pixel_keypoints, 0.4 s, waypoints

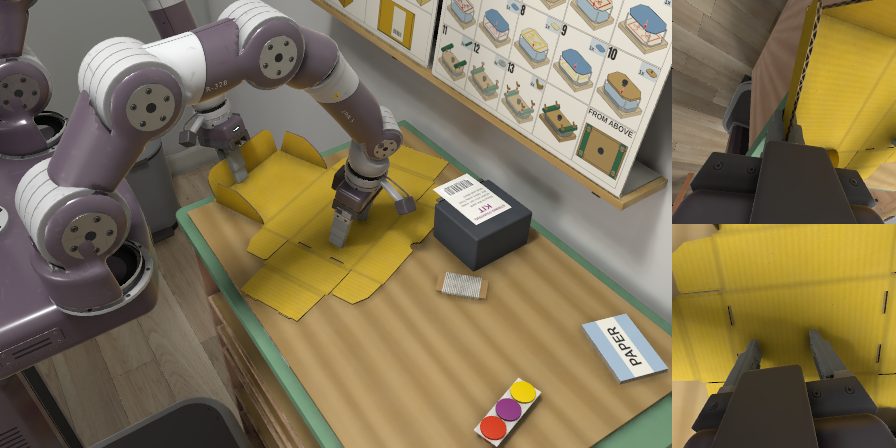R 23 3 1175, -18 63 75, 51 -60 62, 71. L -194 -97 1311, 25 81 54, 77 17 -62, 7. Base. Camera 814, -6 -74 -67

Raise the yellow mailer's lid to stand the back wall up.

R505418518479510517505466516 L368336510389416516382413513 B500500500
